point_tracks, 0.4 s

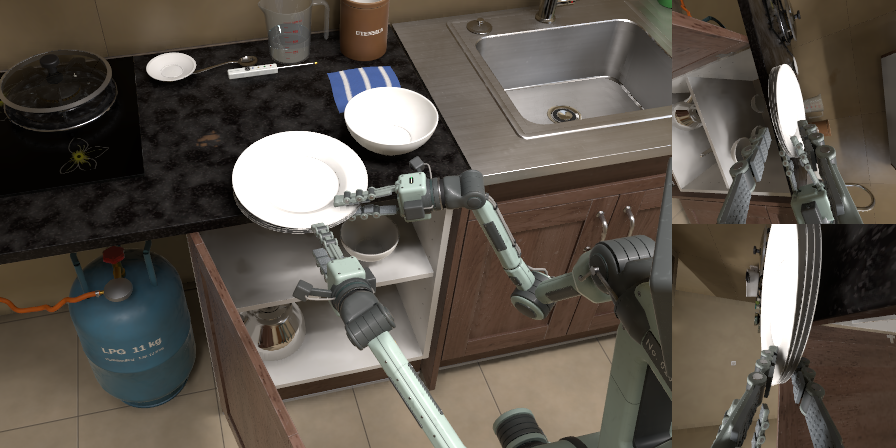R 19 -34 1455, -97 13 20, 22 73 65, 20. L -27 36 1336, -32 -49 81, -3 -85 -53, 43. Camera 1952, 1 -70 -72
0: (405.6, 197.4, 1.432)
1: (342.3, 197.9, 1.442)
2: (346.7, 213.0, 1.468)
10: (342.1, 280.2, 1.239)
11: (319.3, 228.3, 1.320)
12: (320.5, 257.5, 1.352)

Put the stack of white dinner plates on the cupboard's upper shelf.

0: (420.1, 197.1, 1.425)
1: (357.6, 204.4, 1.438)
2: (359.9, 212.1, 1.452)
10: (342.7, 280.1, 1.238)
11: (319.8, 228.1, 1.318)
12: (321.0, 257.4, 1.351)
